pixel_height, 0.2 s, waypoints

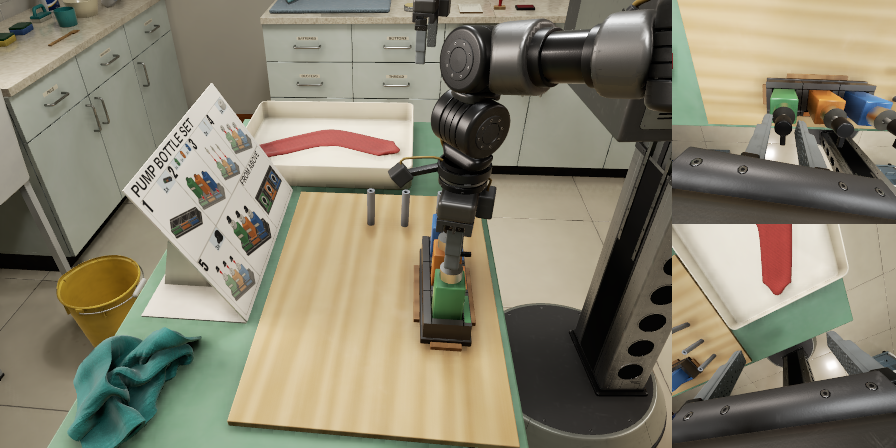R 190 394 1203, 0 100 0, 34 0 94, 110. L 155 499 605, 0 100 0, 31 0 95, 32. Camera 668, -2 59 81, 100 4 0

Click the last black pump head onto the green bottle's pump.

R425049274 L453240194500500500540
